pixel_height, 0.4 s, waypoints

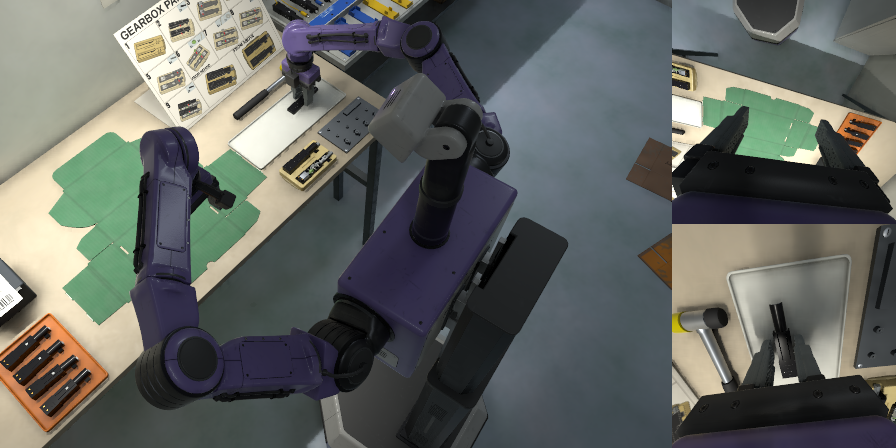R -95 1238 1130, 0 100 0, 79 0 -62, 30. L -261 950 560, 0 100 0, -57 0 -82, 94. Base. Camera 1260, 0 86 50, 100 0 0

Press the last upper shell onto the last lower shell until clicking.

R302096019 L196221309 B500500500
